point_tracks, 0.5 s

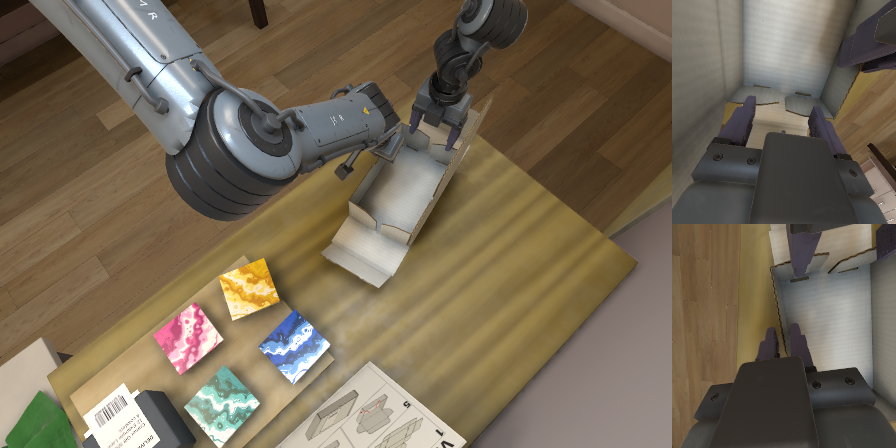R 100 -153 887, 24 8 97, 84 47 -25, 20. L 204 -189 882, 1 43 90, -84 -48 24, 74. Base. Camera 814, -4 -41 -91
0: (373.6, 134.7, 0.771)
1: (374.0, 147.0, 0.892)
2: (390.2, 155.0, 0.883)
10: (444.4, 93.0, 0.774)
11: (411.8, 124.1, 0.893)
12: (451.8, 143.1, 0.871)
base: (0.000, 0.000, 0.000)

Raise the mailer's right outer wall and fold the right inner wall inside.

0: (359.8, 147.2, 0.702)
1: (359.7, 155.1, 0.825)
2: (379.4, 177.2, 0.811)
10: (444.9, 96.9, 0.782)
11: (411.7, 126.1, 0.902)
12: (451.4, 145.7, 0.881)
